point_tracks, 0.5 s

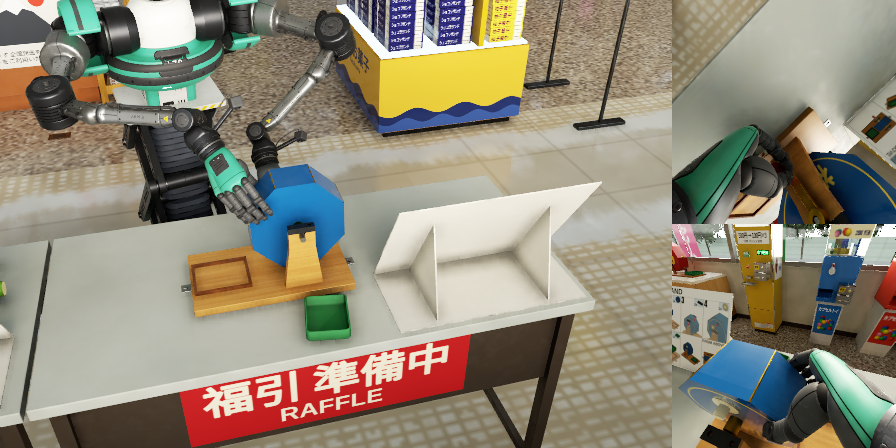R -154 -50 1393, 56 59 58, 24 55 -80, 75, tips 16 2 124, 21 92 125, 4 93 125, -13 93 122, -28 89 109. L -115 -35 1572, 24 55 -80, -18 -79 -59, 8, tips 14 -40 124, 21 -50 123, 3 -78 125, -14 -49 120, -28 -80 109. Base. Camera 951, -1 -82 -57
0: (223.4, 162.5, 1.324)
1: (257.8, 187.8, 1.431)
2: (264.8, 211.5, 1.356)
3: (0.016, 0.002, 0.124)
4: (0.021, 0.092, 0.125)
5: (0.004, 0.093, 0.125)
6: (-0.013, 0.093, 0.122)
7: (-0.028, 0.089, 0.109)
10: (277.8, 182.7, 1.668)
11: (284.9, 203.3, 1.564)
12: (287.6, 212.9, 1.580)
13: (0.014, -0.040, 0.124)
14: (0.021, -0.050, 0.123)
15: (0.003, -0.078, 0.125)
16: (-0.014, -0.049, 0.120)
17: (-0.028, -0.080, 0.109)
base: (0.000, 0.000, 0.000)

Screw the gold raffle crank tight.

0: (223.3, 161.9, 1.323)
1: (258.3, 188.9, 1.424)
2: (264.2, 209.0, 1.361)
3: (0.016, 0.020, 0.124)
4: (0.020, 0.083, 0.126)
5: (0.004, 0.089, 0.125)
6: (-0.013, 0.091, 0.122)
7: (-0.028, 0.089, 0.110)
10: (281.6, 181.8, 1.669)
11: (289.1, 201.8, 1.564)
12: (291.9, 212.4, 1.582)
13: (0.015, -0.031, 0.125)
14: (0.021, -0.064, 0.125)
15: (0.004, -0.065, 0.126)
16: (-0.013, -0.064, 0.122)
17: (-0.027, -0.068, 0.109)
